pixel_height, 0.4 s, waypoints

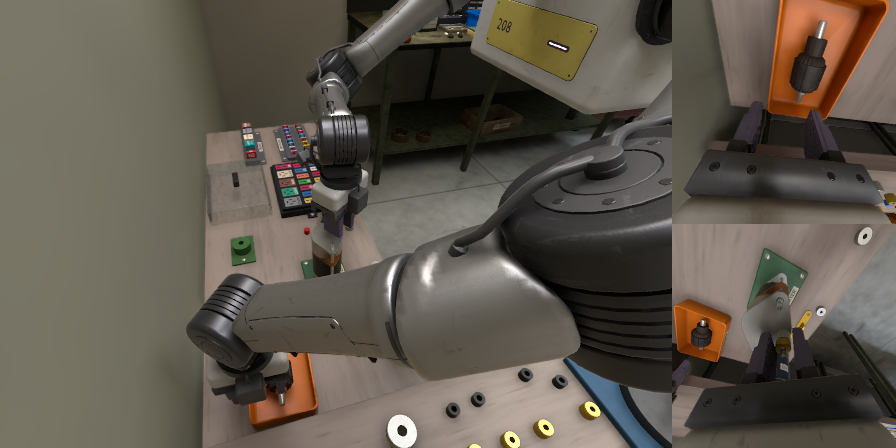R 16 418 443, 0 100 0, 62 0 79, 23. L -100 489 183, 0 100 0, 97 0 23, 50. Base. Camera 591, 2 69 73, 100 -3 0

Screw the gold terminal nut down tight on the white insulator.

R337222173499401500500 L257381102500500501500 B500500500
